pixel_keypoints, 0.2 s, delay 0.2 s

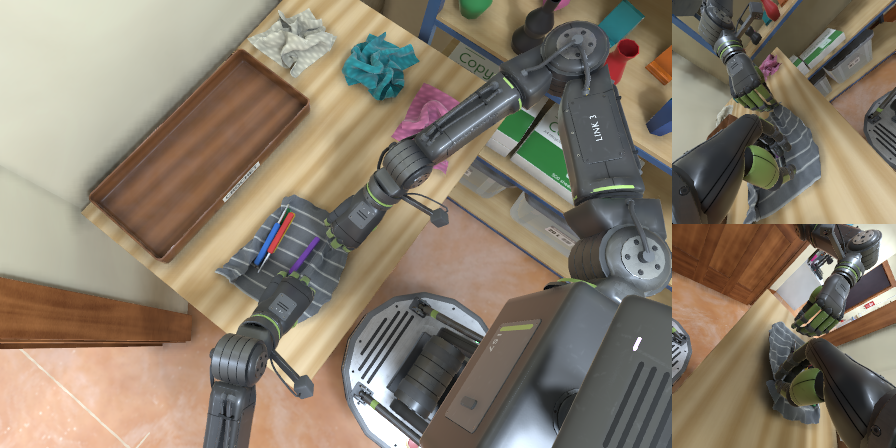R 24 28 906, -19 21 96, -65 71 -28, 0, tips 15 43 123, 21 55 125, 4 52 125, -13 49 122, -28 51 110. L -75 149 862, -6 15 99, -59 79 -16, 20, tips 14 -29 124, 21 -64 126, 4 -64 125, -13 -64 122, -28 -66 109. Base. Camera 933, 1 -25 -97

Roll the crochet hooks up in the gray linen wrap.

R527502509515516508509526508t501502499i500496498m500500500r500500500l500500500 L460617516456637512472604514t501506500i500495500m500495500r500494500l500495500 B500500500
